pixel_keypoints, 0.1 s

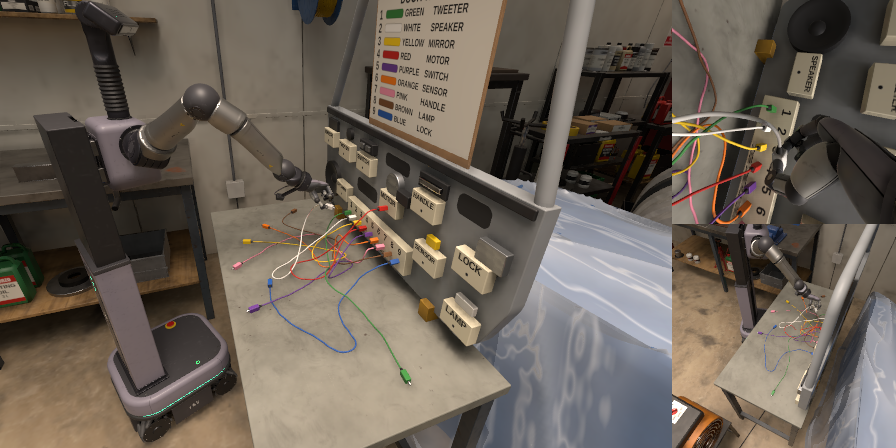R -19 -56 1149, 58 81 6, 48 -41 77, 4, tips 15 27 91, 15 49 92, 6 38 53, -8 36 47. Base. Camera 673, 3 -88 -48

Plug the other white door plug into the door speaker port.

R472430500492476503494473496t502522485i505479483m500499500r500500500 B514545536
